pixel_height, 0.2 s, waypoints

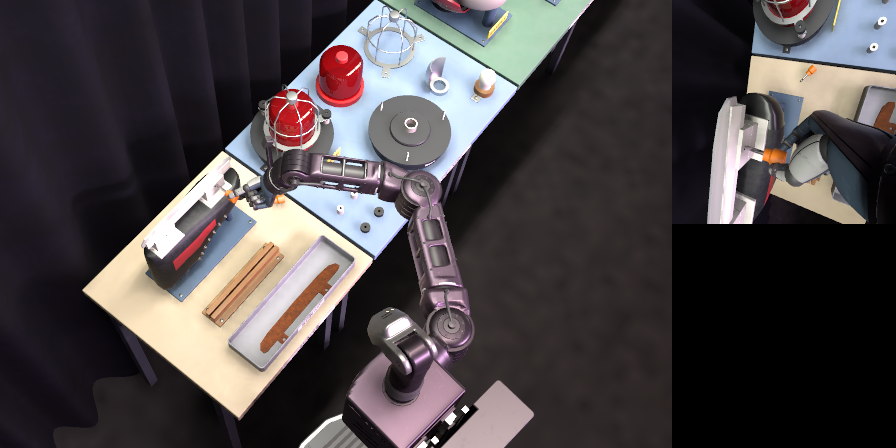R -157 1678 917, -91 35 -21, 27 90 33, 8, tips 13 24 104, 13 52 105, 5 38 53, -9 35 47, -18 35 43. Base. Camera 1922, 4 89 45, 100 -4 0

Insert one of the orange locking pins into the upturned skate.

R233195243500498501492t503525490i505477489m500500500r500500500l501499501 B500500500
